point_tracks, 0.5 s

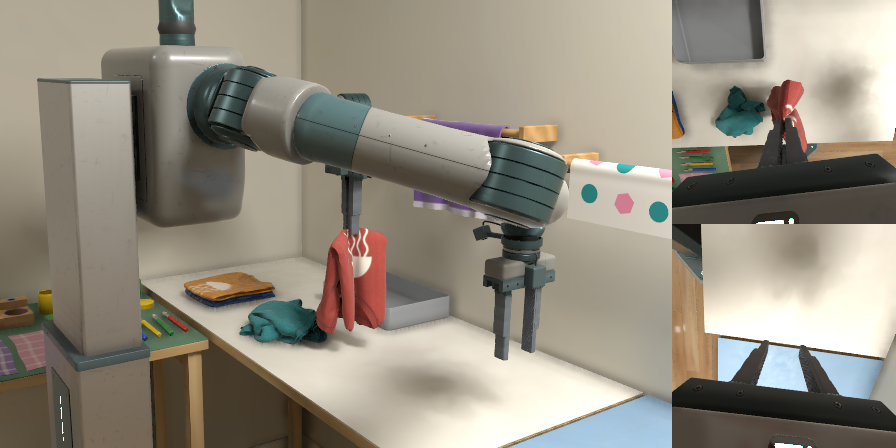R 316 219 1325, -1 98 20, 83 -10 54, 56. L 34 9 1659, -1 98 20, 64 16 -75, 6. Base. Camera 631, 1 -98 -20
0: (518.3, 281.7, 1.301)
1: (498.6, 351.4, 1.304)
2: (529.1, 343.1, 1.346)
10: (350.8, 173.3, 1.636)
11: (354.2, 228.2, 1.649)
12: (346.3, 226.3, 1.669)
base: (0.000, 0.000, 0.000)

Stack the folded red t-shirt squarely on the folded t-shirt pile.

0: (518.3, 281.7, 1.301)
1: (498.7, 351.5, 1.304)
2: (529.2, 343.2, 1.346)
10: (339.5, 153.8, 1.702)
11: (344.1, 206.6, 1.717)
12: (334.4, 205.3, 1.734)
